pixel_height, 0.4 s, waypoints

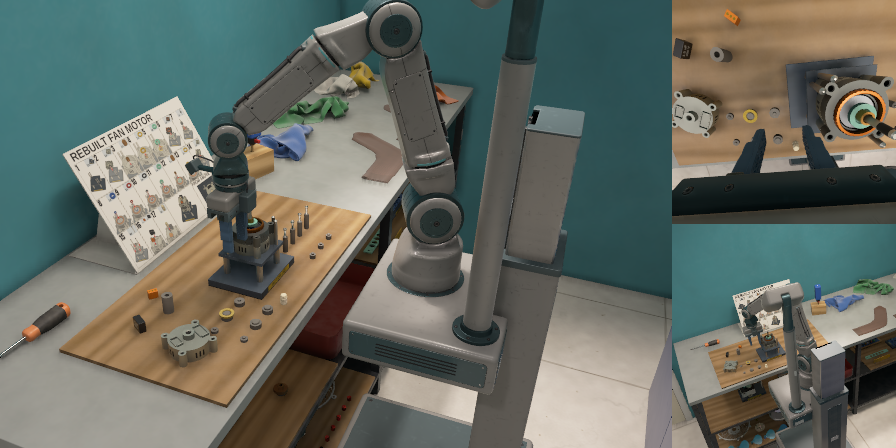R -186 677 1129, 1 100 0, 38 -1 92, 44. Base. Camera 827, 1 49 87, 100 -2 0

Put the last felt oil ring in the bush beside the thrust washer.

R226299051500500500500 B500500500
